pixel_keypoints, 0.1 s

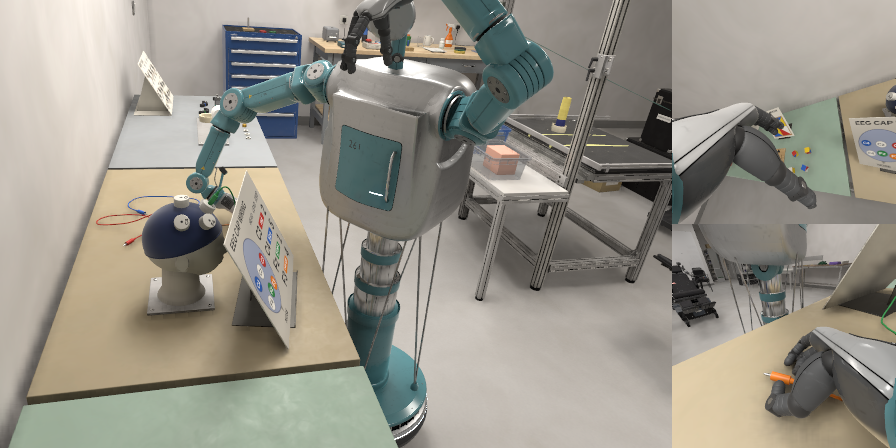R -279 -16 1755, 46 47 75, 66 38 -64, 16, tips 17 25 106, 17 69 108, 6 43 74. L 58 -288 917, -8 89 45, 65 -29 70, 96, tips 15 12 123, 21 -106 124, 4 -106 125. Base. Camera 793, 8 -89 -45

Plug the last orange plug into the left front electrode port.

R396467502413490503421497500t500500500i500500500m500500500 L539149500 B500500500
